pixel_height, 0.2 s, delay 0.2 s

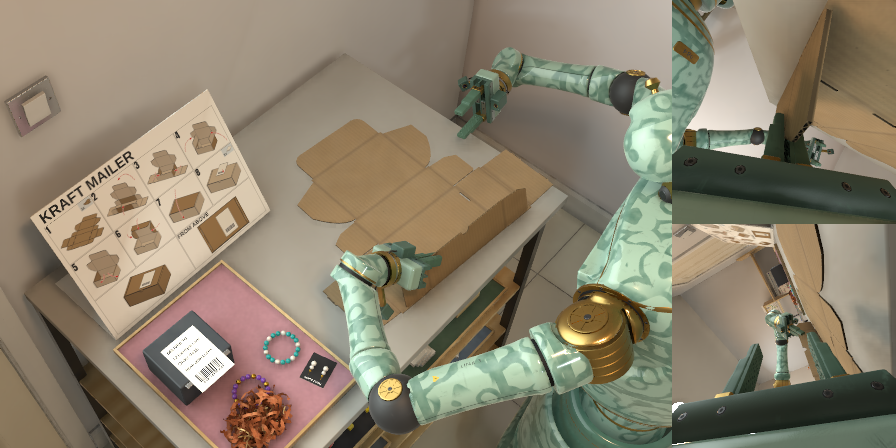R 278 1385 1283, -61 3 -79, 19 98 -11, 57. L 192 1400 930, 75 47 47, -64 32 70, 3. Base. Camera 1463, 0 81 59, 100 0 0

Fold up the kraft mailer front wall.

R461124068500500500500 L441256099531500524497 B500500500
